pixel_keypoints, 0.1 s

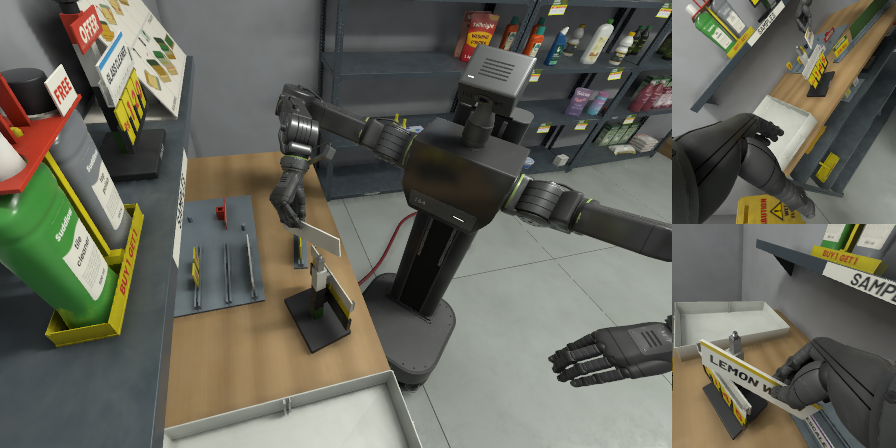R -84 -2 734, 26 85 46, -62 51 -60, 0, tips 12 31 104, 20 42 106, 5 43 105, -9 35 48, -18 34 43. L 379 209 487, -7 72 69, 100 8 2, 81, tips 13 10 103, 18 -89 104, 3 -90 105, -11 -90 102, -24 -88 86. Base. Camera 1609, 7 -71 -70

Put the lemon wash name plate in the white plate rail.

R470439480484511485477517487t501512496i498493497m500495498r500500501l500500500 L809647499783711500718704500 B500500500
